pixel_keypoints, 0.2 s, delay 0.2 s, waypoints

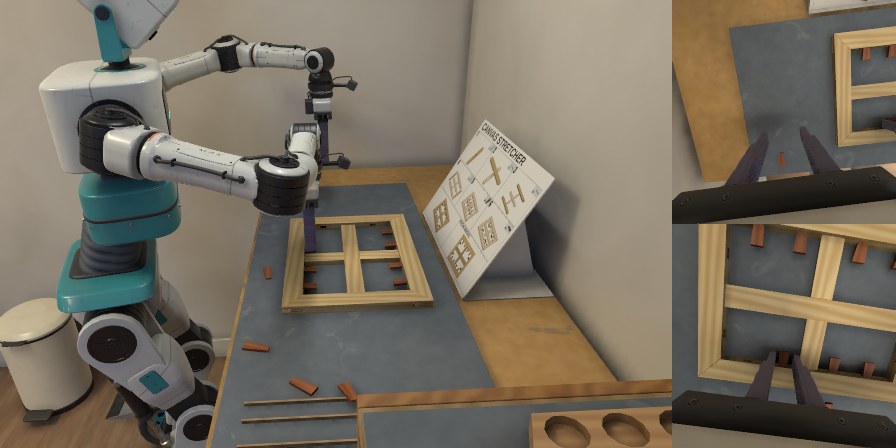R -61 43 1202, 2 89 45, 3 45 -89, 30. L -34 -195 1421, 3 89 45, 7 44 -89, 58. Base. Camera 613, -3 -89 -45

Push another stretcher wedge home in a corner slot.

R466449462469513464468528463 L485334500488403500486390500 B500500500
